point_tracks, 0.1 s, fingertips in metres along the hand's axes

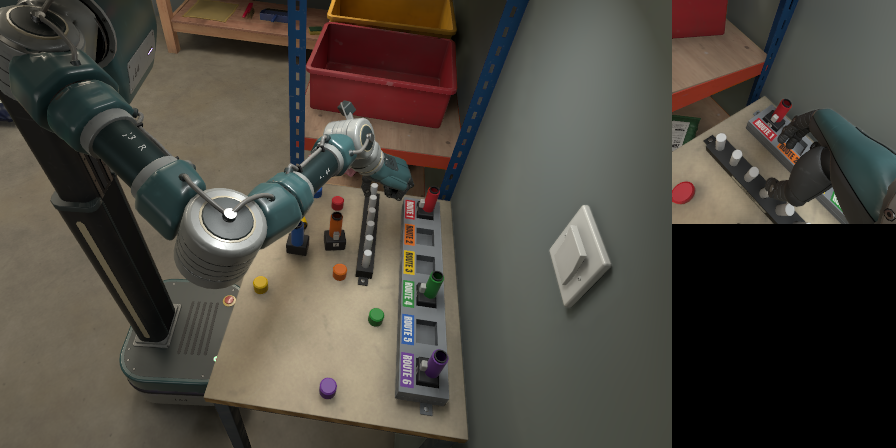R 102 -73 919, -10 50 86, 98 -11 18, 48, tips 15 15 124, 23 78 125, 6 78 125, -10 41 66, -22 39 60. Base. Camera 786, 7 -66 -75
0: (393.4, 154.9, 0.816)
1: (366.4, 191.2, 0.913)
2: (395.9, 188.3, 0.925)
3 thumb: (0.015, 0.015, 0.124)
4 index: (0.023, 0.078, 0.125)
5 middle: (0.006, 0.078, 0.125)
6 ring: (-0.010, 0.041, 0.066)
7 little: (-0.022, 0.039, 0.060)
base: (0.000, 0.000, 0.000)

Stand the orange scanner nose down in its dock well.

0: (376.2, 161.0, 0.810)
1: (349.5, 198.6, 0.903)
2: (377.8, 191.9, 0.923)
4 index: (0.023, 0.077, 0.125)
6 ring: (-0.010, 0.041, 0.065)
7 little: (-0.021, 0.039, 0.060)
